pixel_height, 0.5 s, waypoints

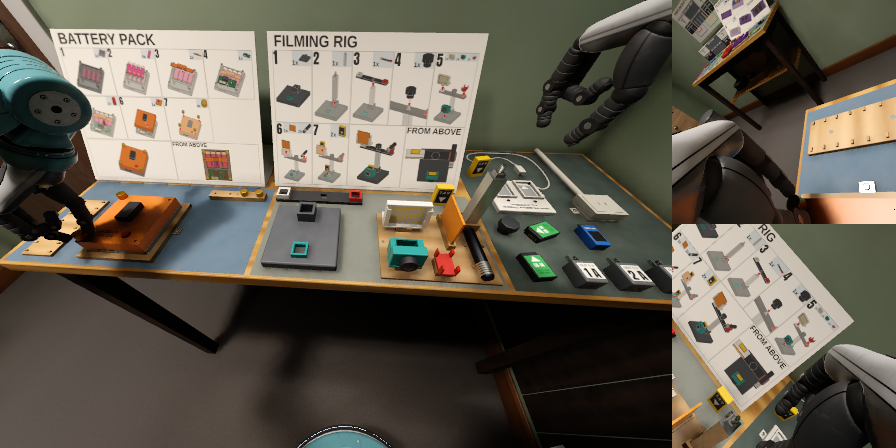R 280 127 277, 1 100 0, -15 0 99, 16, tips 15 25 125, 15 69 126, 6 43 74. L -440 290 238, 0 100 0, 83 0 55, 7, tips 15 -31 125, 15 -62 126, 7 -43 74. Base. Head -9 49. Camera 344, 0 75 66, 100 0 0

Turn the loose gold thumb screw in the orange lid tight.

R560123217500500500501t500499500i500500500m500500500 L071231055500499500493t501484495i503516496m500500497 B500500500 E500500
